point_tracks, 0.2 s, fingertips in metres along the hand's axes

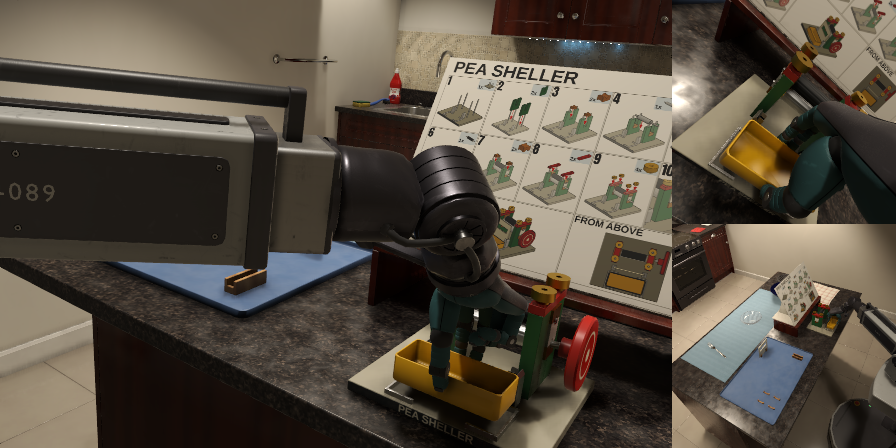R 126 147 646, -8 95 29, 58 -19 79, 49, tips 15 14 122, 24 78 123, 7 78 123, -8 29 71, -16 29 62. Base. Camera 381, 7 -95 -29
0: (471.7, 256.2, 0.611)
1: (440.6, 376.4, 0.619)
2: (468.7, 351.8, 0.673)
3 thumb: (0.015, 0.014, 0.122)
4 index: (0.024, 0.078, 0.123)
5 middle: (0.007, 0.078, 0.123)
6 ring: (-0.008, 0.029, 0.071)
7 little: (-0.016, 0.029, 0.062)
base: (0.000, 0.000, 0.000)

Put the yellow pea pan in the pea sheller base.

0: (471.1, 257.2, 0.612)
1: (444.0, 374.7, 0.625)
2: (466.0, 355.3, 0.668)
3 thumb: (0.016, 0.028, 0.120)
4 index: (0.024, 0.070, 0.122)
5 middle: (0.006, 0.069, 0.121)
6 ring: (-0.008, 0.029, 0.068)
7 little: (-0.015, 0.030, 0.064)
